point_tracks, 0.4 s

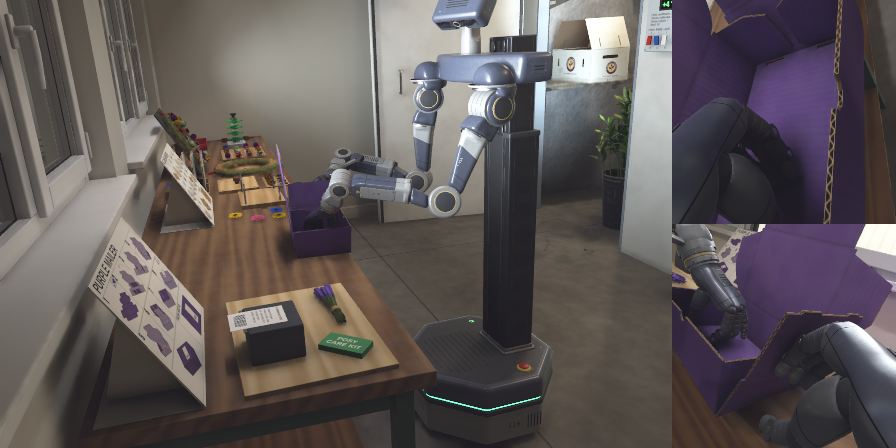R -28 -82 1991, 3 94 -34, -65 -23 -72, 40, tips 15 19 124, 21 73 125, 4 75 126, -12 75 122, -27 76 109. L -35 55 1793, 6 95 30, 65 19 -74, 37, tips 11 10 123, 20 -42 116, 5 -43 114, -11 -42 110, -32 -88 109. Base. Camera 1346, -7 -95 -30
0: (326.2, 169.1, 2.031)
1: (332.7, 202.1, 2.012)
2: (321.5, 197.7, 1.969)
3: (0.015, 0.019, 0.124)
4: (0.021, 0.073, 0.125)
5: (0.004, 0.075, 0.126)
6: (-0.012, 0.075, 0.122)
7: (-0.027, 0.076, 0.109)
10: (321.3, 204.0, 1.757)
11: (329.6, 242.2, 1.771)
12: (318.2, 238.4, 1.814)
13: (0.011, 0.010, 0.123)
14: (0.020, -0.042, 0.116)
15: (0.005, -0.043, 0.114)
16: (-0.011, -0.042, 0.110)
17: (-0.032, -0.088, 0.109)
base: (0.000, 0.000, 0.000)

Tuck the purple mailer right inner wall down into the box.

0: (324.1, 166.8, 2.012)
1: (325.9, 201.0, 1.998)
2: (318.4, 194.7, 1.946)
3: (0.015, 0.020, 0.124)
4: (0.021, 0.075, 0.125)
5: (0.004, 0.074, 0.126)
10: (322.9, 208.2, 1.756)
11: (330.5, 246.2, 1.775)
12: (319.7, 242.0, 1.815)
13: (0.010, 0.007, 0.123)
15: (0.005, -0.043, 0.113)
16: (-0.011, -0.042, 0.111)
